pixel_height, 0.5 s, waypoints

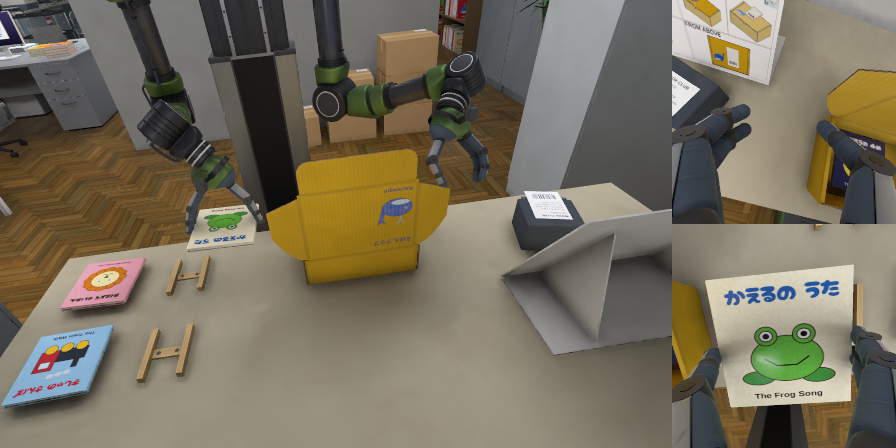R -290 468 647, 1 98 -21, -100 -1 -9, 126, tips 0 -78 143, 12 76 145, -12 76 145. L 236 413 678, 14 76 -63, -95 -8 -31, 73, tips 0 46 146, 12 -45 146, -12 -44 147. Base. Camera 595, -5 61 79, 100 8 0

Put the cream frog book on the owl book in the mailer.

R319210126495498499496t500518506i500486505m500484505 L460177182500500500499t500499500i500500500m500500500 B500500500
